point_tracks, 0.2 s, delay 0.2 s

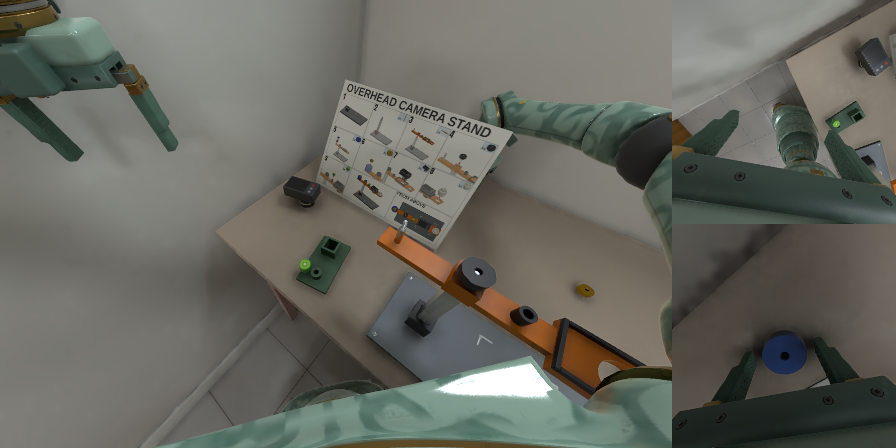R 365 -120 665, 0 61 79, 47 70 -54, 74. L -286 -105 296, 0 61 79, 98 -15 11, 110. Base. Camera 471, 0 -61 -79
0: (478.5, 147.0, 0.570)
1: (446.5, 173.6, 0.690)
2: (470.8, 192.5, 0.639)
10: (16.7, 24.4, 0.201)
11: (171.2, 138.4, 0.304)
12: (63.7, 149.0, 0.289)
base: (0.000, 0.000, 0.000)

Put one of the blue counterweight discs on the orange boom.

0: (478.6, 146.8, 0.570)
1: (451.4, 177.2, 0.679)
2: (465.4, 188.0, 0.650)
10: (16.4, 24.4, 0.201)
11: (171.1, 138.5, 0.303)
12: (63.5, 149.0, 0.289)
